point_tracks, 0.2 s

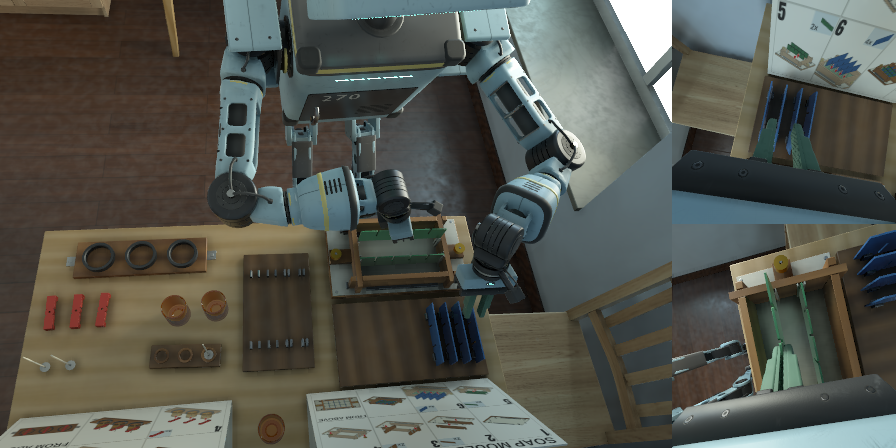R 164 20 1152, 27 40 87, 10 89 -44, 2. L 299 188 1039, -5 79 61, -99 4 -13, 22. Base. Camera 1914, 11 -45 -88
0: (395.8, 209.9, 1.047)
1: (402.8, 227.1, 1.157)
2: (404.3, 235.5, 1.147)
10: (486.8, 269.5, 0.965)
11: (464.1, 310.6, 1.036)
12: (482.4, 309.5, 1.042)
base: (0.000, 0.000, 0.000)

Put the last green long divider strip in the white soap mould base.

0: (393.9, 210.9, 1.051)
1: (402.4, 228.2, 1.160)
2: (403.7, 235.8, 1.151)
10: (486.9, 269.4, 0.965)
11: (464.2, 310.5, 1.036)
12: (482.5, 309.4, 1.041)
